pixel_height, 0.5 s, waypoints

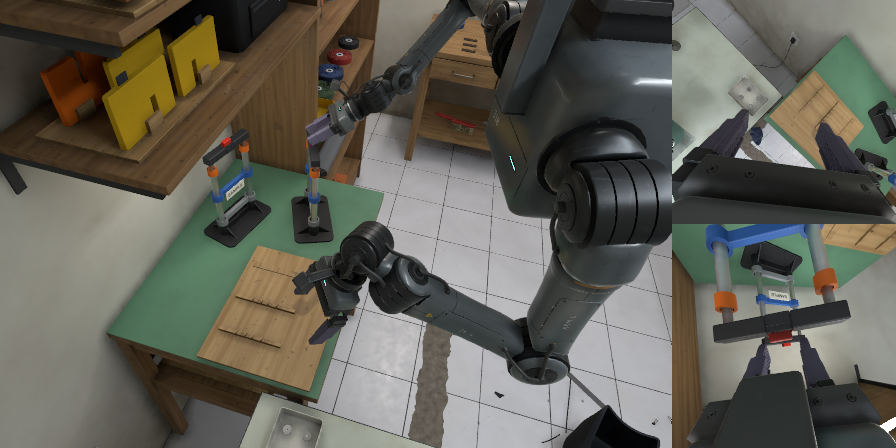R -31 738 1049, -83 55 -11, 13 -1 -99, 44. L -13 716 444, -43 90 -3, -31 -11 94, 94. Base. Camera 1088, 4 73 69, 100 -5 0

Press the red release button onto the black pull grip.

R311131357504500472500 L309312372 B500500500
